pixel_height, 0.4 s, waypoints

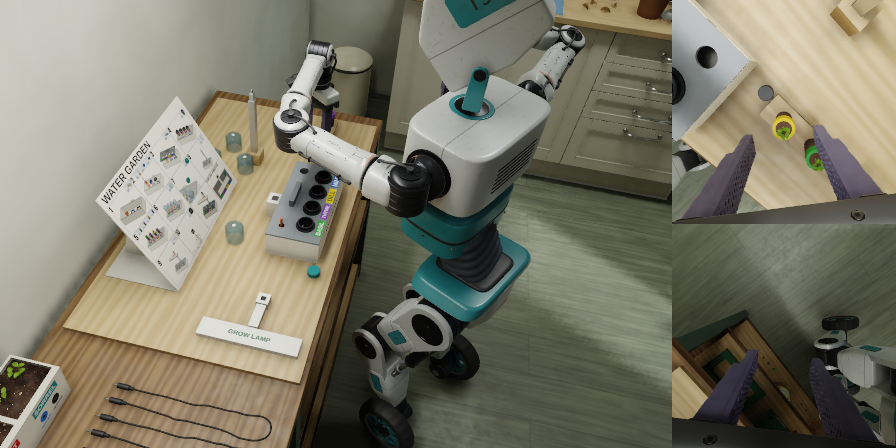R 405 957 1470, 0 100 0, 54 0 -84, 58. L 5 1021 1376, 0 100 0, -64 0 77, 66. Base. Camera 1148, 4 71 70, 100 -6 0

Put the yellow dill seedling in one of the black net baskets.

R450103191 L315146078501500500500 B500500500
